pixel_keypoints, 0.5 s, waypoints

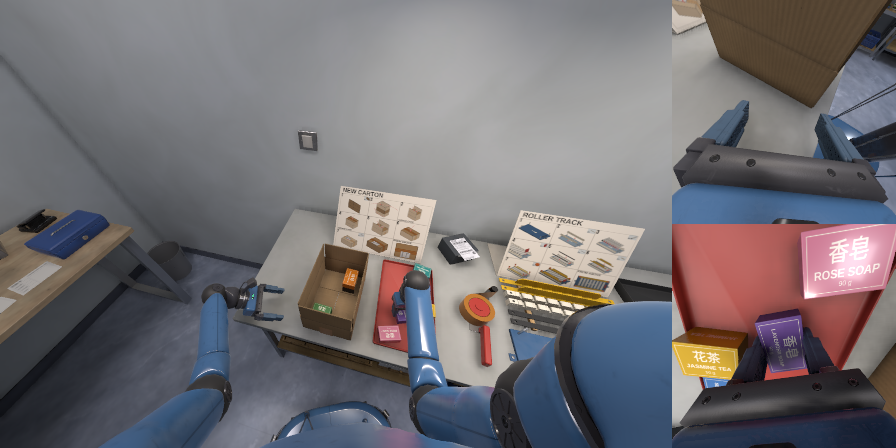R 254 339 867, 1 70 72, -100 6 -5, 49. L -209 297 835, 84 29 46, 13 71 -69, 94. Base. Camera 881, 0 -70 -72

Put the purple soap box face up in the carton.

R575585396575607411558609413 L411611500 B500500500
